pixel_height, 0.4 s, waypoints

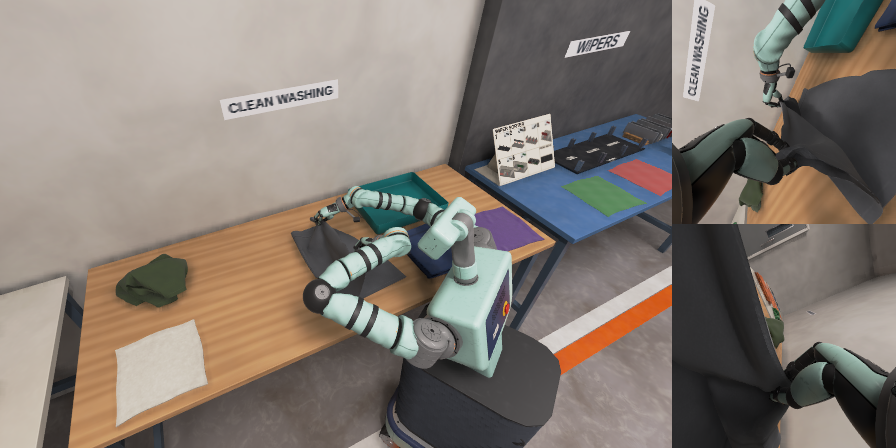R -88 929 1087, -48 86 17, -83 -39 -40, 0, tips 11 31 105, 19 39 104, 4 41 106. L 71 861 815, -38 92 -5, 45 14 -88, 0, tips 16 -38 102, 18 -51 106, 1 -43 103. Base. Camera 1064, -1 65 76, 100 2 0

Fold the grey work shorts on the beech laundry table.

R326225100491492498500t503521492i497488494m501491496 L369259168495499502500t503469479i498529485m502508495 B500500500
